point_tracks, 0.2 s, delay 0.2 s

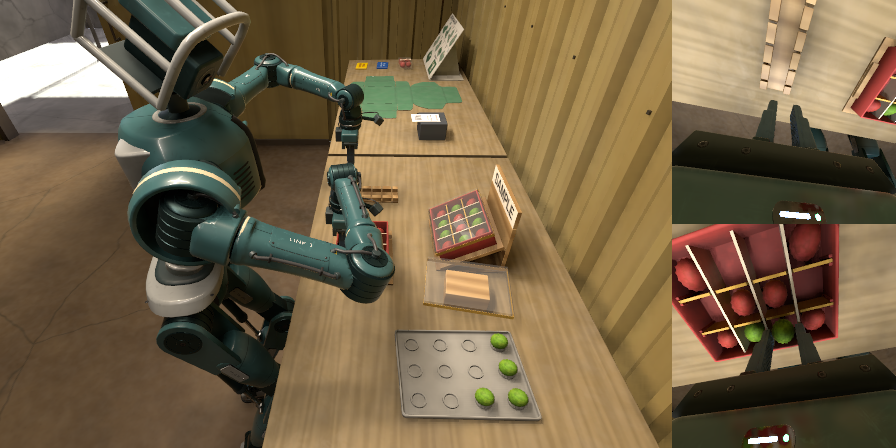R 23 54 1031, 3 79 61, -10 61 -78, 32. L 47 -195 1216, 3 79 62, -9 62 -78, 20. Base. Camera 746, -4 -78 -62
0: (342.5, 206.8, 0.958)
1: (344.3, 237.1, 1.052)
2: (342.7, 249.7, 1.011)
10: (349.6, 125.5, 1.142)
11: (349.6, 164.4, 1.200)
12: (350.3, 158.2, 1.231)
base: (0.000, 0.000, 0.000)

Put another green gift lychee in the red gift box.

0: (343.3, 206.9, 0.957)
1: (345.3, 235.4, 1.057)
2: (343.2, 251.8, 1.005)
10: (349.7, 125.5, 1.142)
11: (349.7, 164.5, 1.200)
12: (350.4, 158.3, 1.231)
